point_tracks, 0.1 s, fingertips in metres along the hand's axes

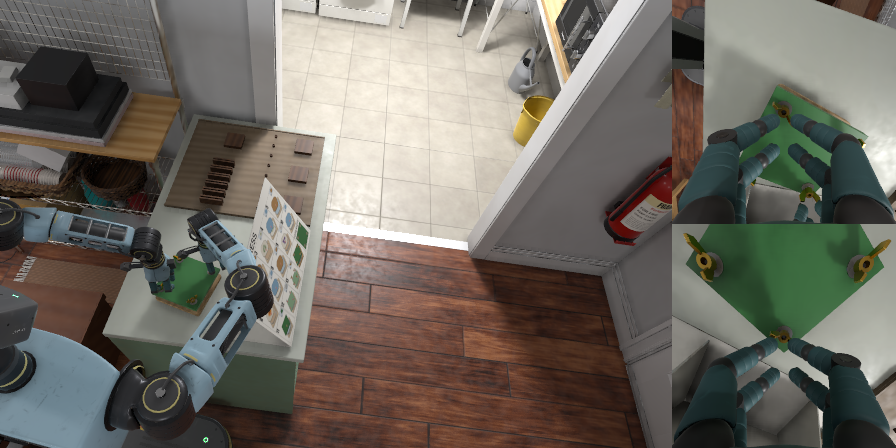R -370 122 1361, -9 55 83, -45 -76 46, 9, tips 19 -14 130, 19 12 130, -19 13 130, -19 -12 130. L -504 173 1311, -9 56 83, -15 -83 54, 10, tips 18 14 130, 19 -12 130, -19 -12 130, -19 12 130. Base. Camera 2142, 9 -55 -83
0: (208.7, 242.6, 1.261)
1: (215.9, 266.7, 1.354)
2: (212.9, 259.0, 1.367)
3 thumb: (0.019, -0.014, 0.130)
4 index: (0.019, 0.012, 0.130)
5 middle: (-0.019, 0.013, 0.130)
6 ring: (-0.019, -0.012, 0.130)
10: (154.4, 262.0, 1.212)
11: (164.6, 277.0, 1.319)
12: (164.0, 286.2, 1.303)
13 thumb: (0.018, 0.014, 0.130)
14 index: (0.019, -0.012, 0.130)
15 middle: (-0.019, -0.012, 0.130)
16 ring: (-0.019, 0.012, 0.130)
base: (0.000, 0.000, 0.000)

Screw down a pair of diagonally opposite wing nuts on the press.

0: (209.5, 245.7, 1.270)
1: (216.2, 270.4, 1.361)
2: (213.9, 260.9, 1.378)
3 thumb: (0.019, -0.015, 0.131)
4 index: (0.019, 0.016, 0.131)
5 middle: (-0.019, 0.016, 0.131)
6 ring: (-0.019, -0.016, 0.131)
10: (155.1, 265.0, 1.221)
11: (165.9, 279.0, 1.330)
12: (163.6, 289.7, 1.310)
13 thumb: (0.018, 0.016, 0.131)
14 index: (0.019, -0.015, 0.131)
15 middle: (-0.019, -0.015, 0.131)
16 ring: (-0.019, 0.015, 0.131)
